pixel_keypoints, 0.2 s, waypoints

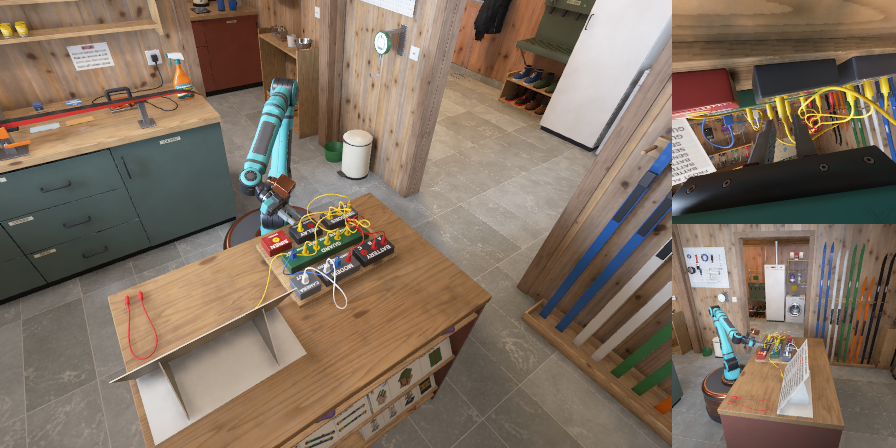R -152 -17 1324, 77 63 -12, 55 -54 63, 24. Base. Camera 979, 4 -74 -67

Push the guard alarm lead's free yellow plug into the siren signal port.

R422419373450455417452447415 B500500500
